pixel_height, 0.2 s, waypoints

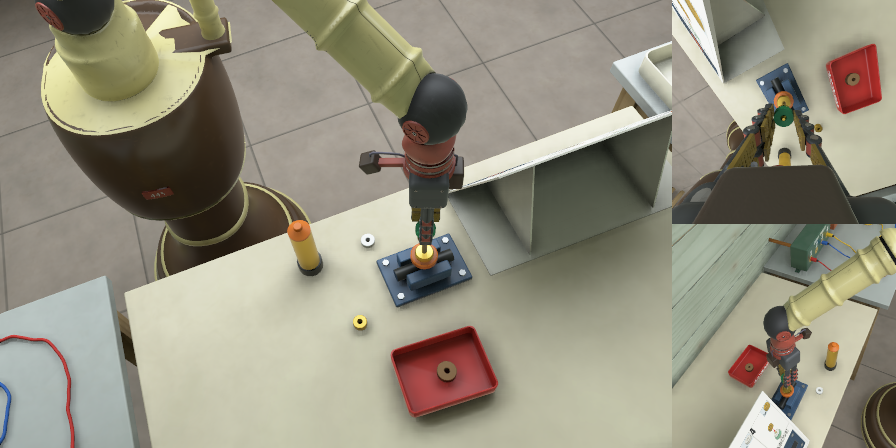R 52 819 455, 0 100 0, -8 0 -100, 31. Camera 995, -10 87 49, 99 11 0

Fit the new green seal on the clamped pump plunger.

R425227164500500500496
